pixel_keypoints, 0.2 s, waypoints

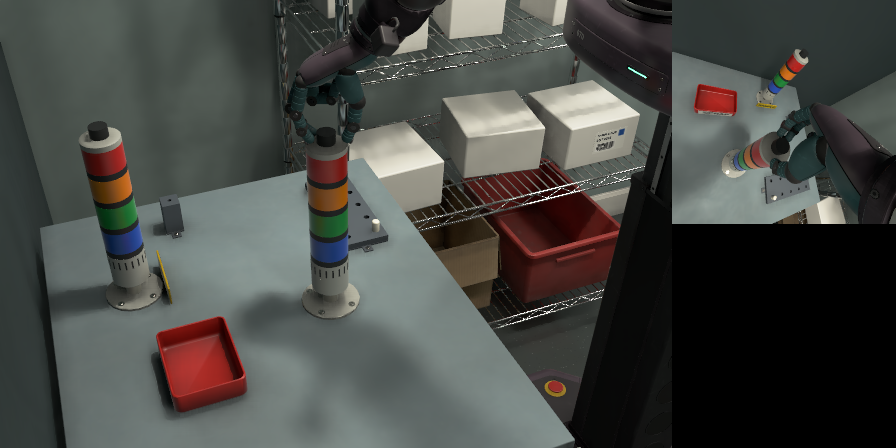R -10 -121 1045, 3 80 59, -98 -8 16, 35, tips 15 22 124, 23 71 125, 6 72 125, -10 40 66, -22 39 60. Base. Camera 833, -2 -80 -60

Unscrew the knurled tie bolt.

R487233498506369490471349509t500500500i500500500m501500499r500500500l500500500 B500500500
